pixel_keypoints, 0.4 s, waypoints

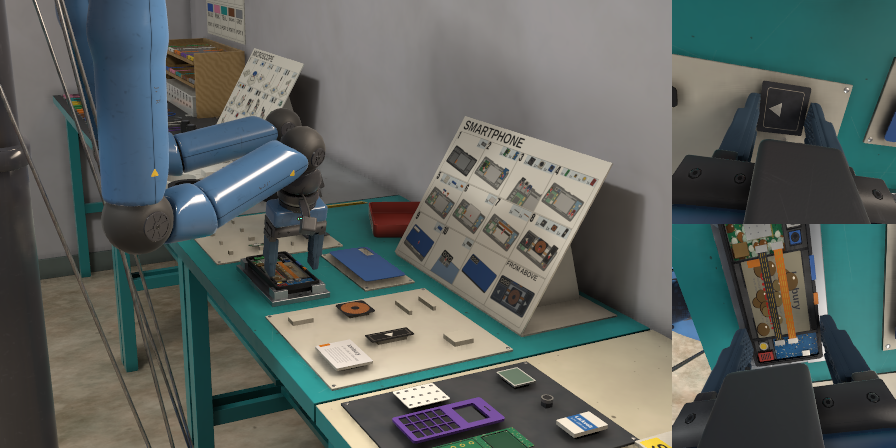R -77 69 1534, -10 85 51, 91 -13 40, 70. L -49 8 1817, 25 89 37, 40 25 -88, 47. Base. Camera 585, 0 -95 -31

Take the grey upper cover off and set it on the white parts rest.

R460469500441561505469554495 L459426500483513496468498503 B500500500
